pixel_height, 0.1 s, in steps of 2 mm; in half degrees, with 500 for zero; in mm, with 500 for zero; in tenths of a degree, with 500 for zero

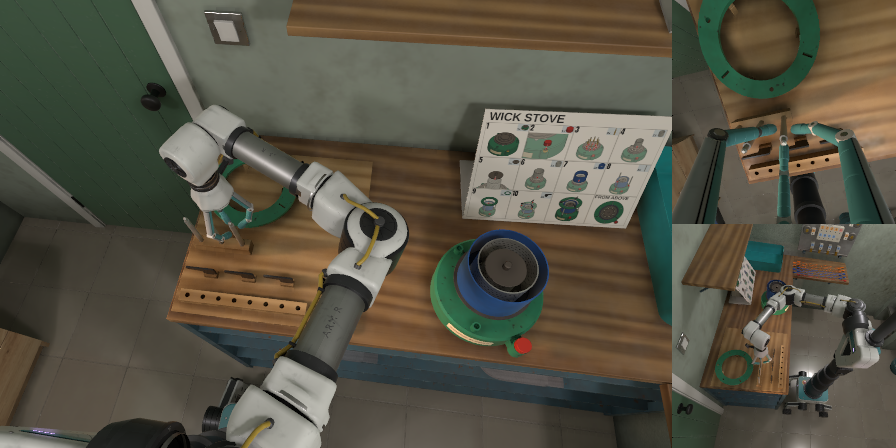R -283 888 443, 0 100 0, 64 0 -77, 25, tips 0 -19 199, 16 9 199, -16 10 199. Base. Camera 1893, -4 89 45, 100 4 0

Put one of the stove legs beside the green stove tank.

R231226502500500500488t500511500i491495500m509495500 B500500500
